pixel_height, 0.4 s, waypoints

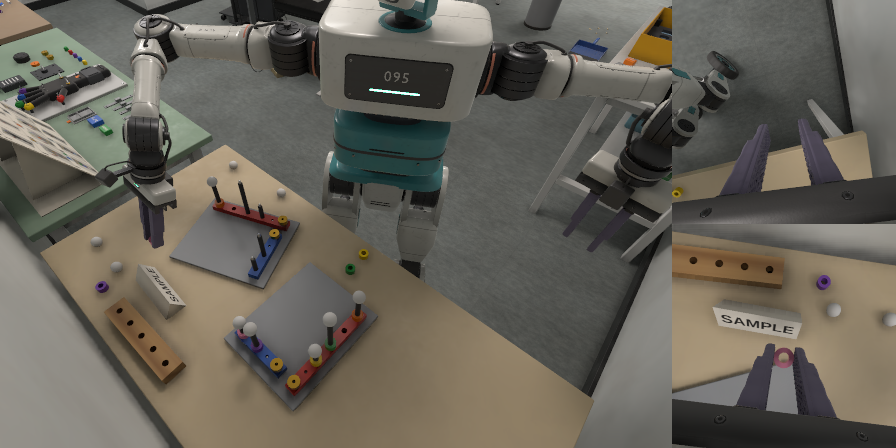R -417 686 521, -22 95 -23, -73 -1 68, 24. L 477 576 442, 0 100 0, 66 0 -75, 37. Base. Camera 804, 0 77 63, 100 0 0

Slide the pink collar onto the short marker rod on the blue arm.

R213240128501477499496 L581236227 B500500500
